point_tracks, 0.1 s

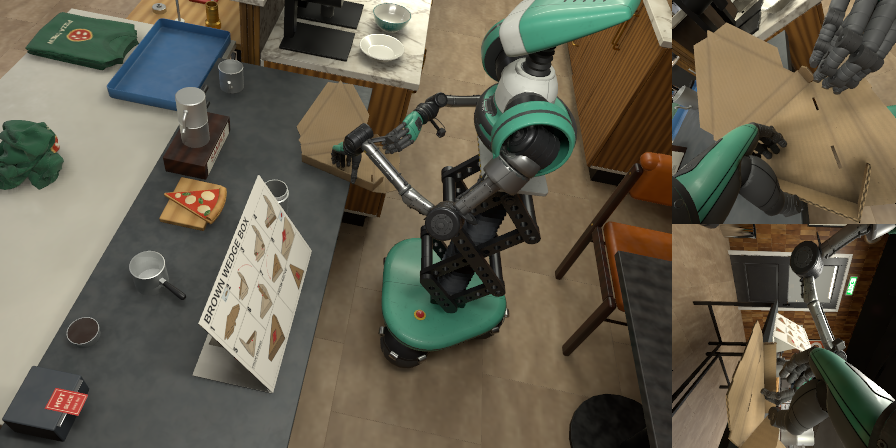R 166 -254 1735, -88 40 25, 1 55 -83, 45, tips 15 17 124, 21 77 125, 4 77 125, -13 78 122, -27 80 109. L 43 -167 1693, -6 74 66, 23 66 -72, 71, tips 15 -2 124, 22 -90 125, 4 -87 125, -12 -85 122, -28 -87 109. Base. Camera 2096, 10 -63 -77
0: (420.5, 127.8, 1.704)
1: (385.4, 140.1, 1.762)
2: (387.3, 148.7, 1.708)
3: (0.015, 0.017, 0.124)
4: (0.021, 0.077, 0.125)
5: (0.004, 0.077, 0.125)
6: (-0.013, 0.078, 0.122)
7: (-0.027, 0.080, 0.109)
10: (351.7, 137.8, 1.613)
11: (352.4, 178.8, 1.660)
12: (345.2, 161.9, 1.725)
13: (0.015, -0.002, 0.124)
14: (0.022, -0.090, 0.125)
15: (0.004, -0.087, 0.125)
16: (-0.012, -0.085, 0.122)
17: (-0.028, -0.087, 0.109)
base: (0.000, 0.000, 0.000)

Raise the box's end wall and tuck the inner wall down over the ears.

0: (428.6, 127.1, 1.704)
1: (393.2, 139.5, 1.762)
2: (395.3, 148.1, 1.708)
4: (0.022, 0.077, 0.125)
7: (-0.027, 0.079, 0.109)
10: (350.6, 141.0, 1.626)
11: (351.9, 181.9, 1.669)
12: (344.6, 166.5, 1.735)
13: (0.015, -0.007, 0.124)
14: (0.021, -0.090, 0.125)
